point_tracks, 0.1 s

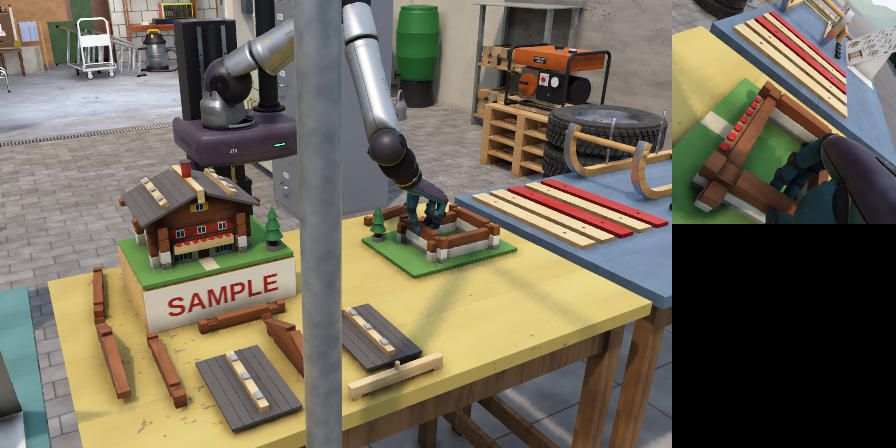R 201 7 1407, 0 92 39, 90 -17 41, 13, tips 15 32 124, 24 59 126, 6 60 125, -10 43 56, -22 41 51. Base. Camera 616, 0 -92 -38
0: (425.7, 176.4, 1.360)
1: (416.4, 227.2, 1.401)
2: (428.4, 224.7, 1.414)
3: (0.015, 0.032, 0.124)
4: (0.024, 0.059, 0.126)
5: (0.006, 0.060, 0.125)
6: (-0.010, 0.043, 0.056)
7: (-0.022, 0.041, 0.051)
base: (0.000, 0.000, 0.000)

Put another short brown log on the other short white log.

0: (425.7, 177.1, 1.361)
1: (418.8, 227.3, 1.404)
2: (426.1, 225.8, 1.412)
3: (0.015, 0.031, 0.124)
4: (0.024, 0.060, 0.126)
5: (0.006, 0.061, 0.125)
